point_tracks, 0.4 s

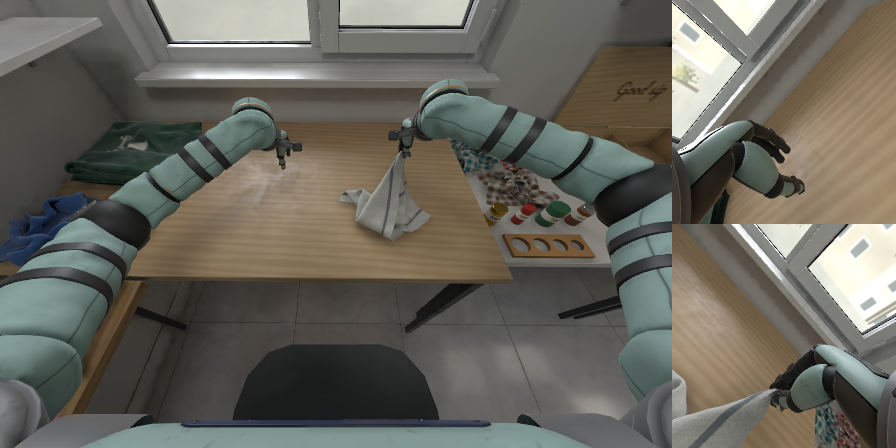R 175 -191 585, 0 49 87, 2 -87 49, 0, tips 8 30 105, 18 39 105, 4 46 106. L -143 -182 630, 0 52 86, -1 86 -52, 33, tips 10 -17 106, 18 -65 105, 3 -61 105. Base. Head 0 49. Camera 1381, 0 -58 -82
0: (416.4, 106.2, 0.480)
1: (402.4, 152.5, 0.580)
2: (401.4, 147.1, 0.590)
3: (0.008, 0.030, 0.105)
4: (0.018, 0.039, 0.105)
5: (0.004, 0.046, 0.106)
10: (274.1, 119.4, 0.527)
11: (282.7, 165.2, 0.616)
12: (285.2, 151.8, 0.644)
13: (0.010, -0.017, 0.106)
14: (0.018, -0.065, 0.105)
15: (0.003, -0.061, 0.105)
base: (0.000, 0.000, 0.000)
head: (-0.001, 0.851)

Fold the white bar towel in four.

0: (428.1, 79.2, 0.404)
1: (409.4, 137.1, 0.505)
2: (408.2, 131.0, 0.514)
3: (0.019, 0.072, 0.080)
4: (0.014, 0.015, 0.088)
5: (0.004, 0.029, 0.097)
10: (270.8, 122.6, 0.511)
11: (279.9, 170.3, 0.598)
12: (283.0, 154.4, 0.629)
13: (0.011, -0.012, 0.105)
14: (0.018, -0.066, 0.105)
15: (0.003, -0.066, 0.104)
base: (0.000, 0.000, -0.001)
head: (-0.003, 0.851)
